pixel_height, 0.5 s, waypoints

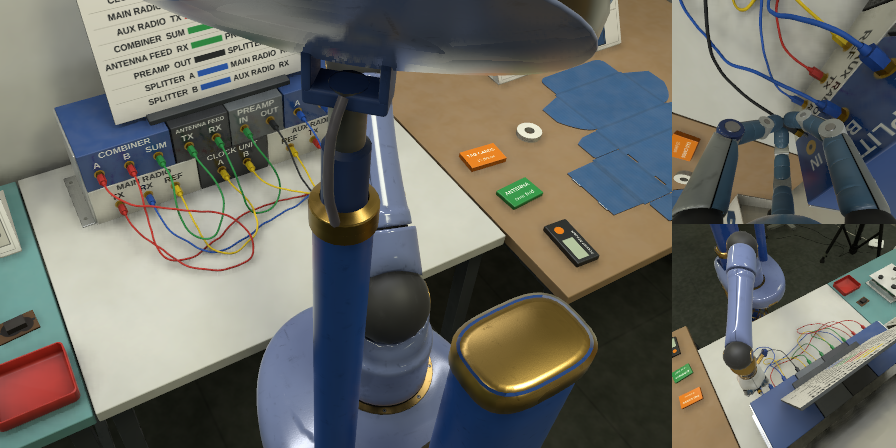R 49 895 1167, -3 100 6, -48 -7 88, 5, tips 0 -10 144, 10 2 145, -10 2 145. Base. Camera 1024, 1 73 68, 100 -2 0

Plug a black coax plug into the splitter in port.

R351108128500500500495t500505497i486495492m514495492 B500500500
